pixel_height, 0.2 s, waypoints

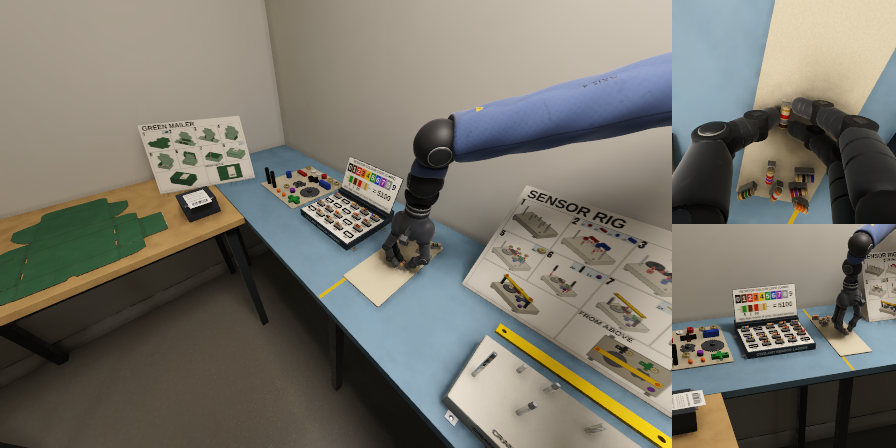R 199 507 458, 0 100 -1, -80 0 60, 10, tips 0 -16 176, 15 18 178, -15 15 178. Camera 540, 0 62 78, 100 0 0

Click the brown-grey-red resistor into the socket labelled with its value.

R403260033500500500490t500505500i500496500m500495500
